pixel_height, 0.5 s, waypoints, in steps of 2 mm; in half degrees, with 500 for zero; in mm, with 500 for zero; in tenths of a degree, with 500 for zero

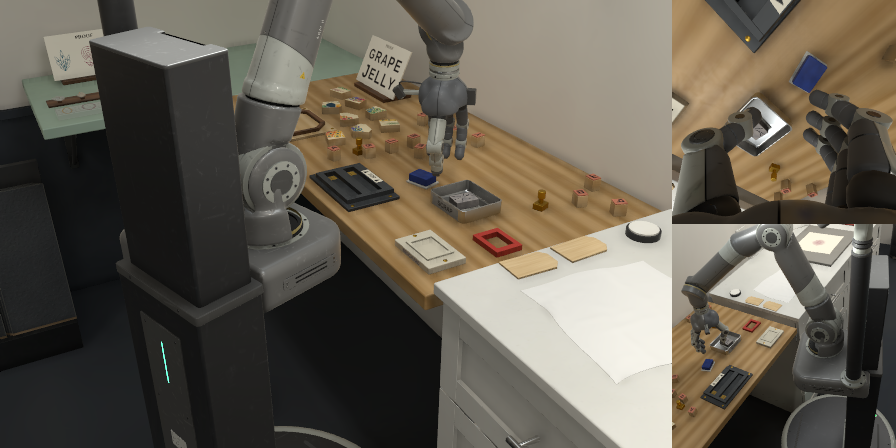R 201 633 1452, 1 100 2, 32 -2 95, 62, tips 0 -43 176, 30 41 178, 0 42 178, -30 41 178. Base. Camera 1539, -2 48 88, 100 3 0

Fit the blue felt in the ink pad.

R423150447501554500501t500500500i500500500m500500500r500500500 B500500500
